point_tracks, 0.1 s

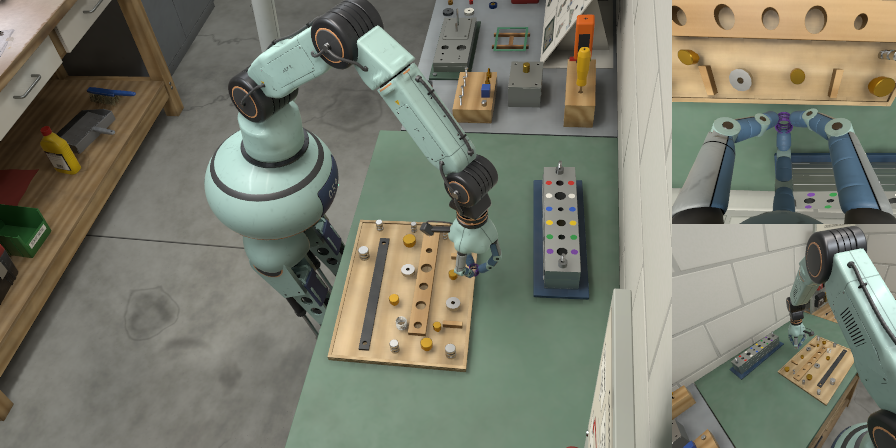R 286 89 1506, 16 67 73, 64 -63 44, 15, tips 0 -16 145, 14 8 146, -14 8 145. Base. Camera 1270, -16 -67 -72
0: (471.7, 227.5, 1.418)
1: (468.3, 271.6, 1.498)
2: (477.7, 260.3, 1.514)
3: (0.000, -0.016, 0.145)
4: (0.014, 0.008, 0.146)
5: (-0.014, 0.008, 0.145)
base: (0.000, 0.000, 0.000)

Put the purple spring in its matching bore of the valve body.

0: (495.3, 217.3, 1.404)
1: (492.5, 260.0, 1.486)
2: (498.1, 253.5, 1.495)
3: (0.000, -0.005, 0.140)
4: (0.000, 0.000, 0.138)
5: (0.000, 0.000, 0.138)
